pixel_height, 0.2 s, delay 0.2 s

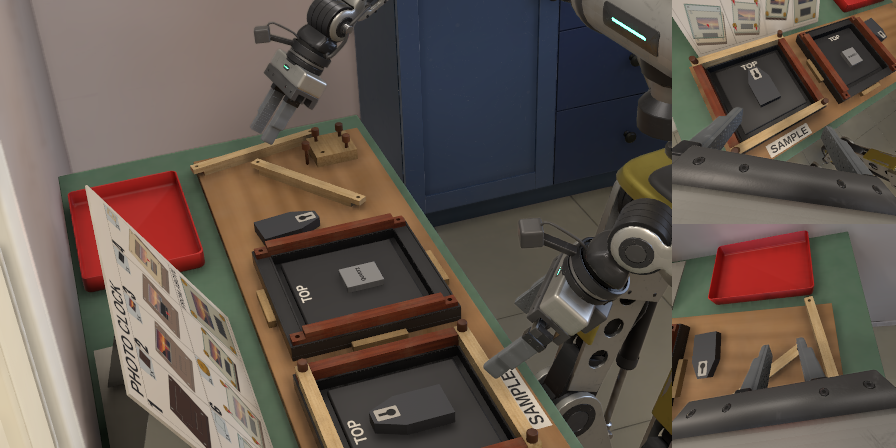R -182 856 1586, -58 77 -28, -43 0 90, 35. L 137 812 986, -59 77 26, 41 0 91, 110. Base. Camera 955, -4 55 83, 100 8 0

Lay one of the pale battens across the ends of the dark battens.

R251124080500497500500 L512332143 B500500500
